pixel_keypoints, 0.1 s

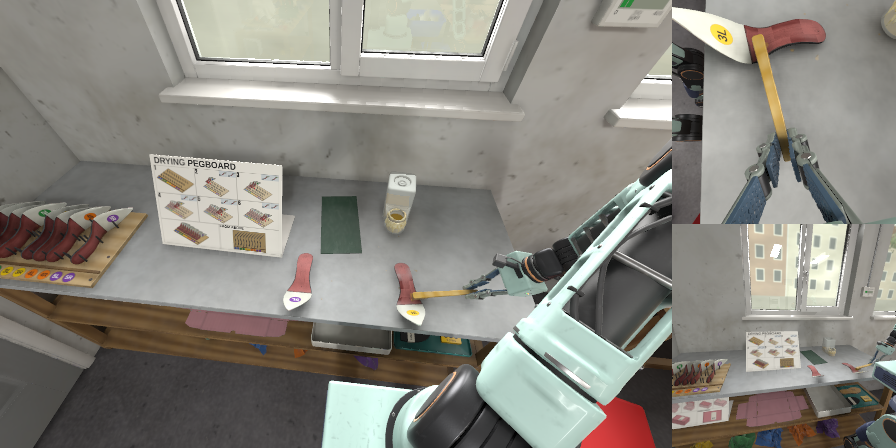R 391 193 788, -38 47 80, -4 -87 49, 13. Base. Head 6 49. Camera 761, 0 -66 -75

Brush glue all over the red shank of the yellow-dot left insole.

R666580502631605505629593499 B500500500 E499500
